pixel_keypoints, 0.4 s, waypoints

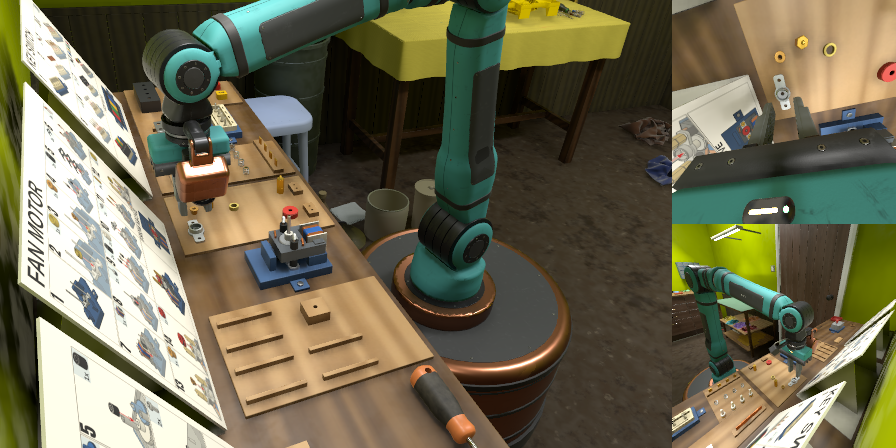R -223 -31 909, -6 82 58, 91 -19 36, 27. Camera 565, 7 -82 -57

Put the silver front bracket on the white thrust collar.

R353400526345502525374494524
